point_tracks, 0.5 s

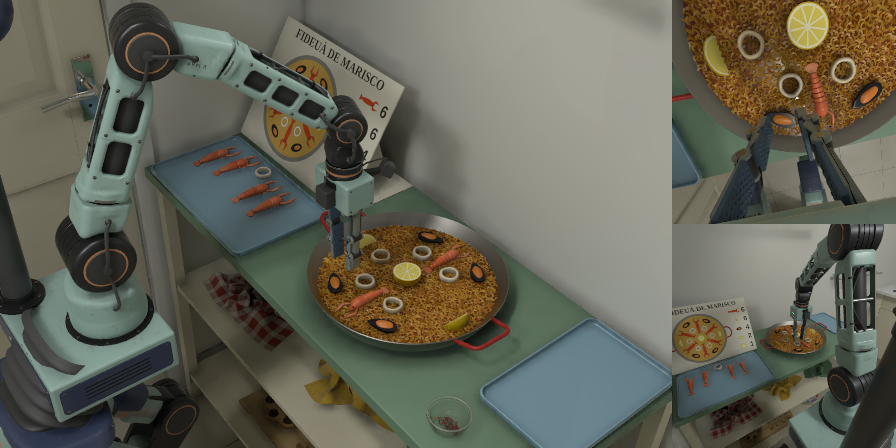R 16 52 1590, 1 79 61, 59 49 -64, 34. Base. Camera 1898, 0 -79 -61
0: (343.5, 198.9, 1.517)
1: (335.2, 244.2, 1.608)
2: (352.8, 259.1, 1.573)
base: (0.000, 0.000, 0.000)

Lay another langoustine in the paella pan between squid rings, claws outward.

0: (310.9, 160.5, 1.598)
1: (304.4, 205.2, 1.689)
2: (320.2, 219.0, 1.655)
